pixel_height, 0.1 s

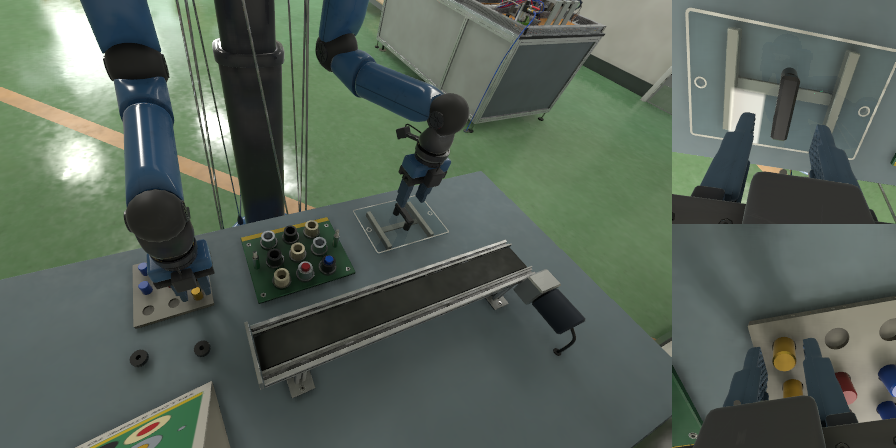R -215 576 287, 0 100 0, -92 0 -39, 32. L 244 503 523, 0 100 1, -92 1 -39, 46. Base. Camera 614, 9 76 64, 99 -12 0

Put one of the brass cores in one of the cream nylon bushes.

R194289038500500500468 L410197111 B500500500
